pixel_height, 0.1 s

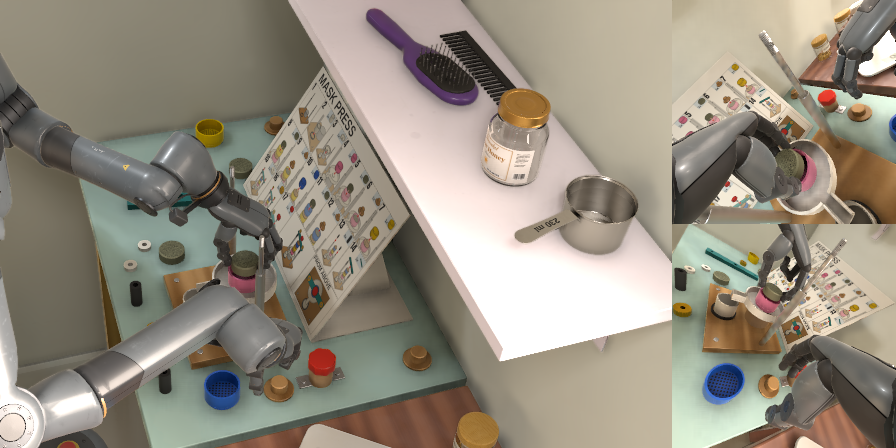R -11 1269 1016, 0 100 1, 36 0 93, 54, tips 16 11 123, 27 82 125, 6 82 125, -13 40 67. L -57 1233 1220, 0 100 0, -100 0 1, 41, tips 17 -16 124, 26 -74 125, 6 -74 125, -13 -41 60. Base. Camera 1350, 5 68 73, 100 -8 0

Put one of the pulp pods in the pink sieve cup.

R266369081500500500501t500499500i500500500r500500500 L245261112500500500485t500494499i500502499m500504499r500500500 B500500500
